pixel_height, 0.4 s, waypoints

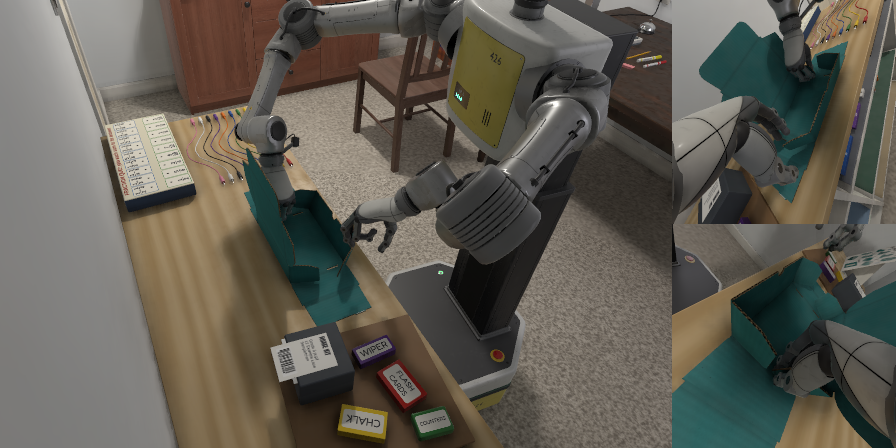R -131 892 964, -24 97 6, 49 17 -86, 0, tips 17 40 134, 24 53 134, 6 53 134, -11 47 60. L 98 796 773, -10 99 -10, 97 7 -23, 51, tips 13 -17 134, 26 -85 135, 7 -85 135, -11 -43 71. Base. Camera 911, 2 69 72, 100 -3 0

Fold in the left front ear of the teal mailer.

R277215014500500501500t513530486i498492496m500488493r500499500 L369244113499493502499t500500500i500500500m500500500r501500500 B500500501
